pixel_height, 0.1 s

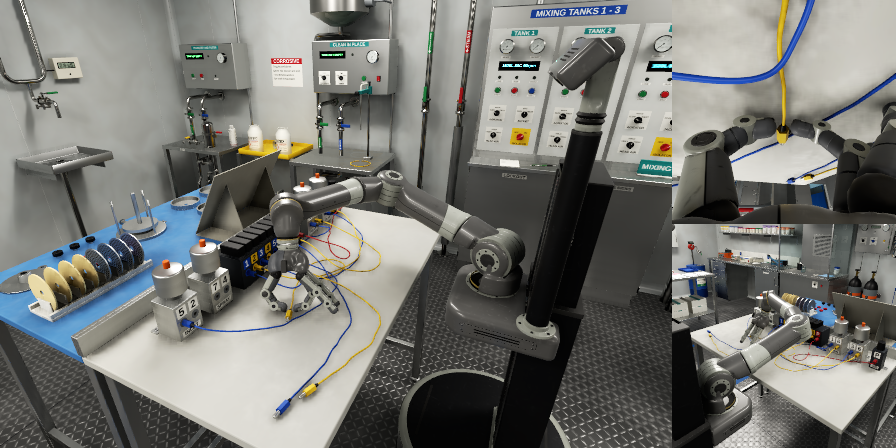R -138 662 848, 2 94 -34, 100 -4 -6, 17, tips 0 -22 157, 30 124 157, 0 18 160, -30 124 157. Base. Camera 668, -1 42 91, 100 2 0

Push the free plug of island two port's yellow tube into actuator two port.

R290310004500500500491t500504498i500493505m500493497r500493506 B500500500
